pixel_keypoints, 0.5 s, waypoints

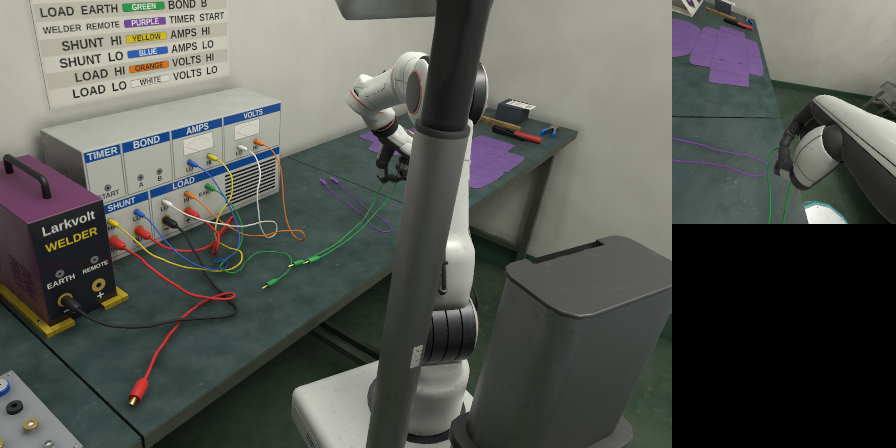R 153 -105 1394, -15 76 64, 94 -8 32, 0, tips 25 57 154, 27 73 157, 9 64 89, -15 61 79, -31 60 72. Base. Camera 717, 8 -87 -49

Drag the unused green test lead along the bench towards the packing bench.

R583420587569472582575472583t502514493i502486491m500499501r500500500l501500500 B500500500
